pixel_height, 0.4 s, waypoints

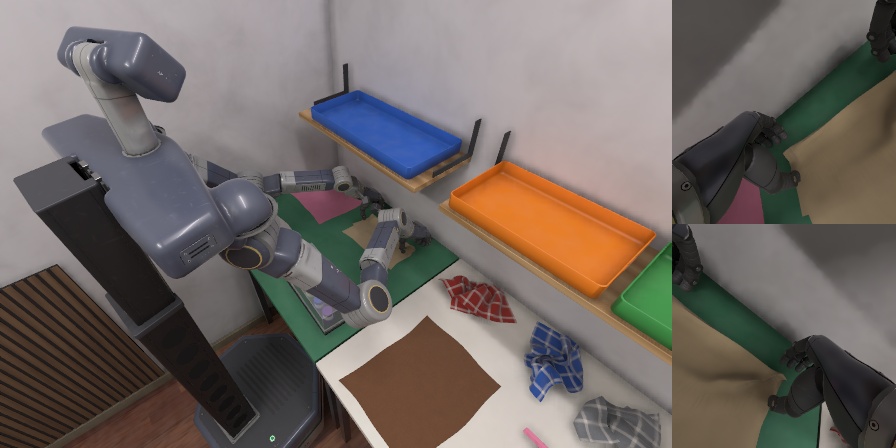R 205 880 791, 2 100 1, 78 -2 62, 52, tips 15 13 125, 21 80 126, 4 80 126, -13 81 121, -28 83 109. L 86 885 965, 1 100 1, -86 1 -52, 52, tips 15 -13 124, 21 -80 125, 4 -80 125, -13 -81 122, -28 -83 110. Base. Camera 915, -4 69 72, 100 6 0

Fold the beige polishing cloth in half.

R410240055500500500501t500500500i500500500m500500500r500500500l500500500 L371211038t500500500i500500500m500500500r500500500l500500500 B500500500
